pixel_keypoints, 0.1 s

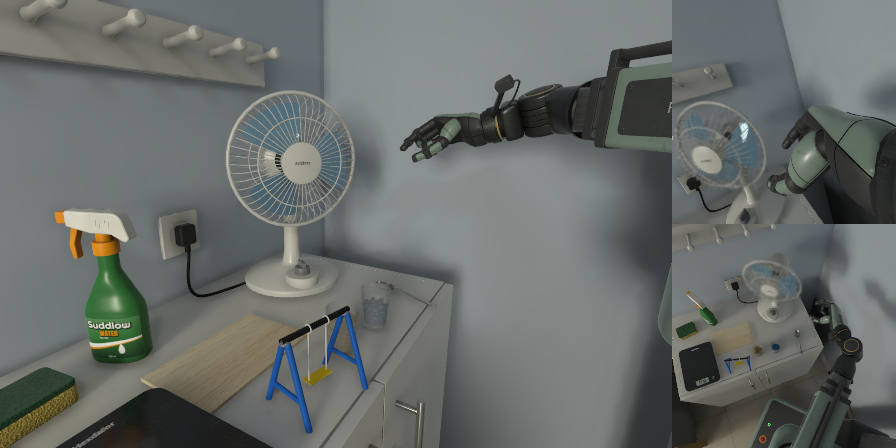R 151 -145 737, -83 55 10, -23 -49 84, 28, tips 15 17 125, 15 76 126, 6 44 75, -10 40 66. Camera 334, 0 -97 -25

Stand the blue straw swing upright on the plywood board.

R607335476567407472556397467t500502500i500498500m500500500r500500500
